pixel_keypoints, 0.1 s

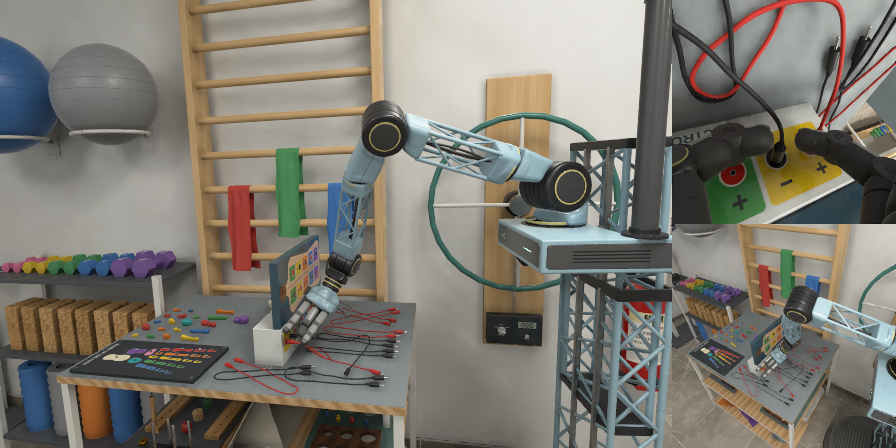R -107 353 1297, -49 85 -20, -9 -28 -96, 18, tips 0 -21 158, 30 120 161, 0 20 160, -30 122 159. Camera 1394, -4 -99 -15

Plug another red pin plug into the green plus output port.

R485617500467668496465668503t500501500i500504496m500499500r500504496
